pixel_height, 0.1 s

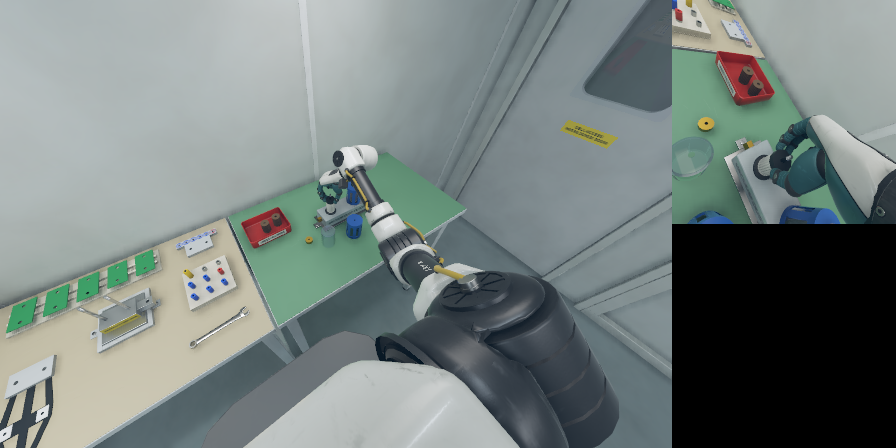R -22 584 607, 0 100 0, -91 0 41, 25, tips 16 27 124, 24 66 125, 7 68 125, -9 40 59, -21 40 53. Base. Head -34 50. Camera 701, 0 77 64, 100 0 0

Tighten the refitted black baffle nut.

R329198117500551500486t500507499i499498499m499496498r499501499l500500499 B500500500
